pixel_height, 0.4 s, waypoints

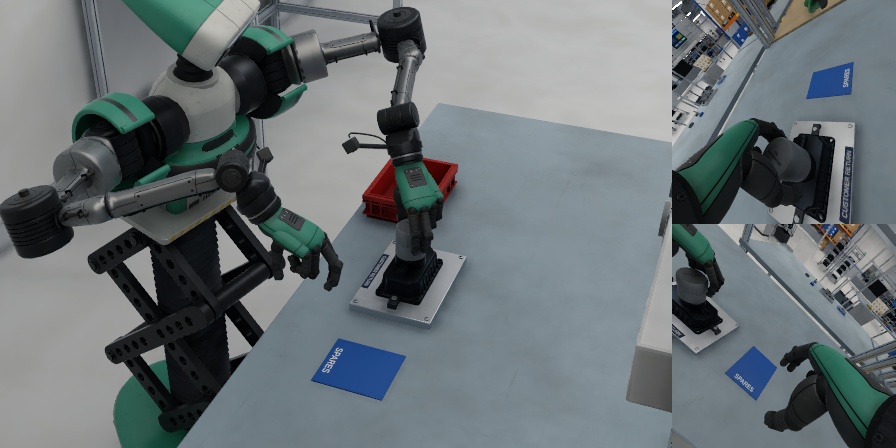R -67 954 1300, -1 100 0, 97 1 -24, 70, tips 15 4 124, 24 90 126, 7 89 126, -10 40 66, -22 39 59. L 123 1038 1537, 1 100 1, -33 -1 94, 64, tips 15 -8 124, 24 -86 125, 6 -86 125, -10 -40 66, -21 -40 59. Base. Camera 1151, -1 55 84, 100 2 0

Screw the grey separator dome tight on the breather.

R303276196500500500499t500500500i500500500m500500500r500500500l500500500 L410235114499404499501t499501501i500500500m500500500r500500500l500501501 B500500500
